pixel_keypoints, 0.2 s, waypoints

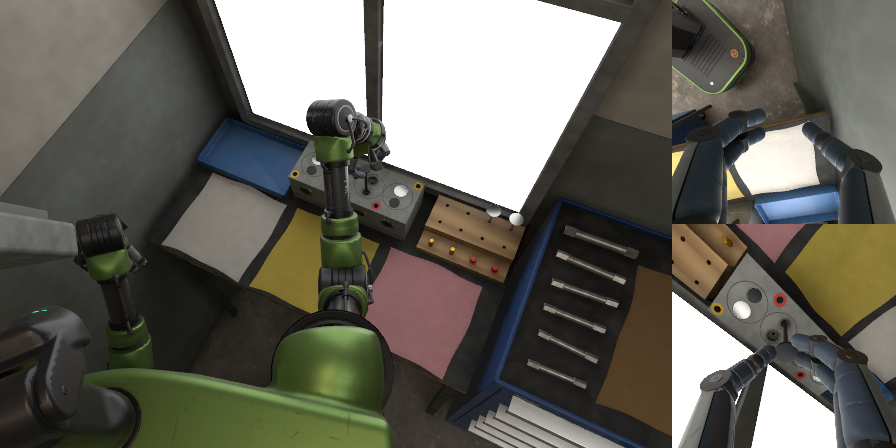R 71 -132 1202, 7 44 90, -92 38 -11, 17, tips 0 -17 146, 12 16 146, -12 19 147. L -481 74 1211, 7 44 90, -69 -63 36, 40, tips 0 29 146, 12 -28 147, -12 -28 147. Base. Camera 1247, -7 -44 -90

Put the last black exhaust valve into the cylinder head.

R529370501535412501525418502t500509496i500495498m500491497 L272514500290534499302557501t500500500i500500500m500500500 B500500500
